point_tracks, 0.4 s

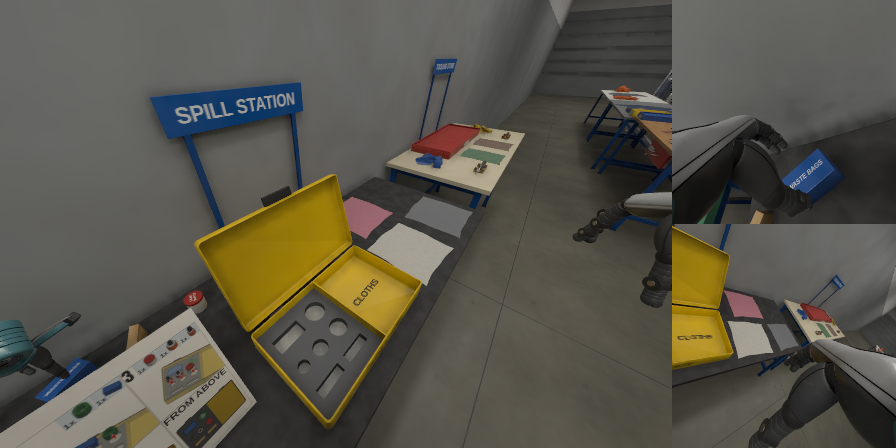R 393 53 317, 0 80 60, 17 -59 79, 96, tips 15 -12 123, 21 106 124, 4 106 125. L -685 348 534, 1 80 60, 98 12 -17, 70, tips 15 -4 125, 21 -90 126, 4 -90 125. Base. Camera 702, 0 -80 -60
0: (695.4, 183.9, 0.245)
1: (651.8, 295.3, 0.271)
2: (584.4, 234.6, 0.362)
3: (0.015, -0.012, 0.123)
4: (0.021, 0.106, 0.124)
5: (0.004, 0.106, 0.125)
10: (2.1, 345.3, 0.461)
11: (62.1, 373.3, 0.526)
12: (33.1, 364.8, 0.541)
13: (0.015, -0.004, 0.125)
14: (0.021, -0.090, 0.126)
15: (0.004, -0.090, 0.125)
base: (0.000, 0.000, 0.000)

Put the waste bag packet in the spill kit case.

0: (695.2, 183.9, 0.245)
1: (651.6, 295.2, 0.271)
2: (584.3, 234.6, 0.362)
10: (18.9, 354.2, 0.486)
11: (74.3, 379.8, 0.551)
12: (45.4, 371.7, 0.565)
